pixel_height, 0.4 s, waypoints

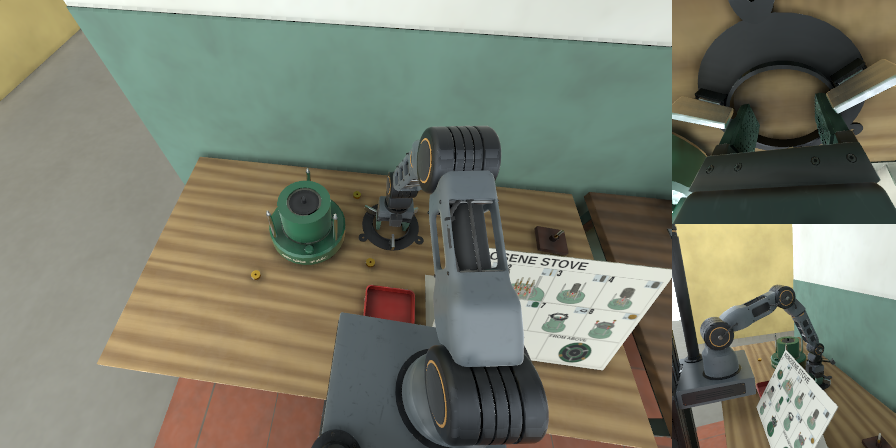R 171 808 501, 0 100 0, 100 0 -6, 70. Base. Head 9 58. Camera 820, 0 85 52, 100 0 0

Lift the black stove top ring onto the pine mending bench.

R391219033499500500501 B500500500
